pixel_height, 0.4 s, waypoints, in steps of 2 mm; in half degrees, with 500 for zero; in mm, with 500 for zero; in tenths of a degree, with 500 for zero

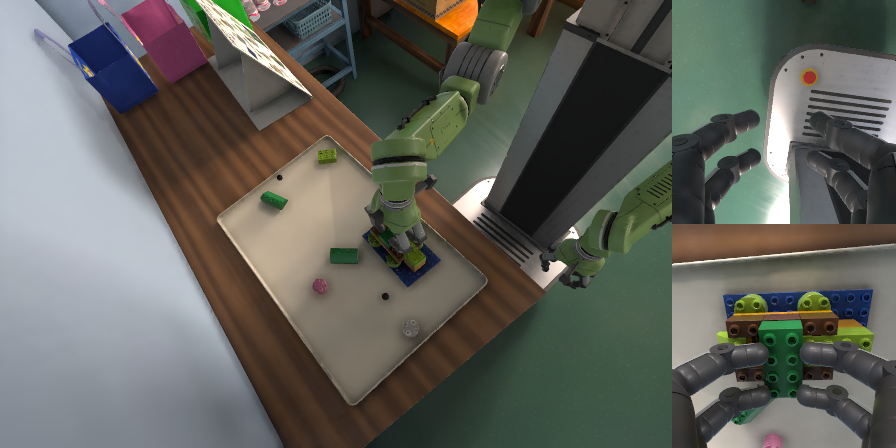R 10 682 302, -4 100 -1, 58 2 -81, 21, tips 19 -18 129, 18 19 130, -18 17 129, -18 -19 130. L 436 956 283, 0 100 0, -71 0 70, 40, tips 18 28 146, 18 -28 146, -18 -28 146, -18 28 146. Base. Camera 1516, -15 89 43, 99 17 0

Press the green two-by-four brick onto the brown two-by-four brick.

R394234407500500500485t500505497i500489495m500492497r500510496 L559269280500501500501t500500500i500499500m500499500r500501500 B500500500
